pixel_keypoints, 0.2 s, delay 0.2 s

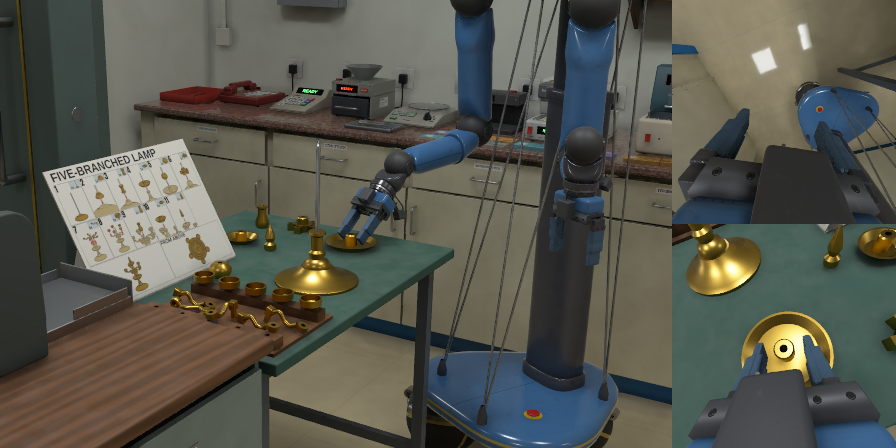R 41 27 2182, -53 78 -32, -71 -21 67, 52. L 489 57 1835, -2 96 28, -50 -25 83, 94. Base. Camera 673, 2 -96 -28

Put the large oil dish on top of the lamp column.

R540460499519520506510515493 L741456500 B500500500
